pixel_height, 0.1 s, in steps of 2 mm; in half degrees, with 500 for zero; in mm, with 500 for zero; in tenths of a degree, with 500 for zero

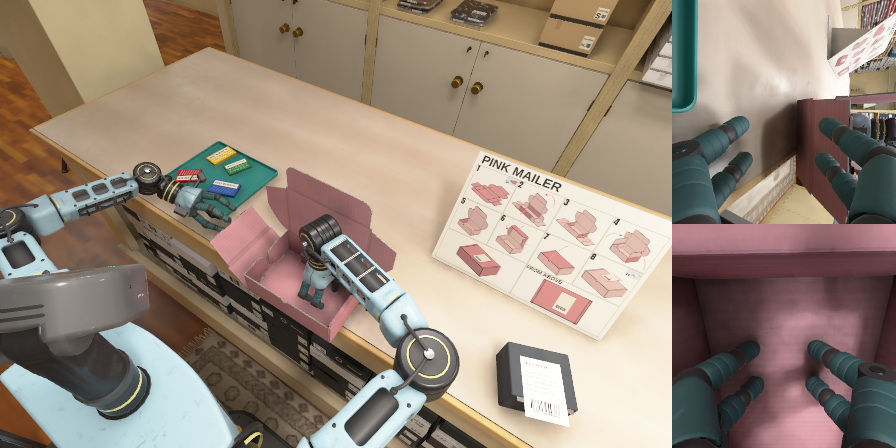R -19 783 463, 0 100 0, -56 0 -83, 40, tips 19 -28 131, 19 28 131, -19 28 131, -19 -27 131. L -283 742 664, 87 45 -21, 39 -88 -26, 59, tips 18 38 131, 19 -38 131, -19 -38 131, -19 38 131. Base. Camera 1701, 2 75 66, 100 -2 0

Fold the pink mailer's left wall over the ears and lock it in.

R321293455500500500503t500500500i500503501m500504501r500498501 L227216479502498499501t500500500i500500500m500500500r500500500 B500500500
